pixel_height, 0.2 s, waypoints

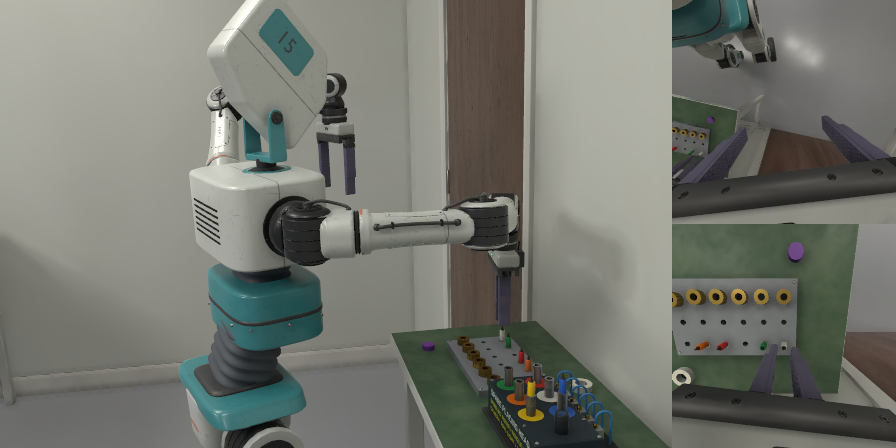R 351 581 1444, 0 100 0, 5 0 100, 22. L -12 309 1732, 0 100 0, -46 0 89, 128. Base. Camera 652, -1 23 97, 100 5 0

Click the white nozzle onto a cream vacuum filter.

R502320063500500500500 B500500500
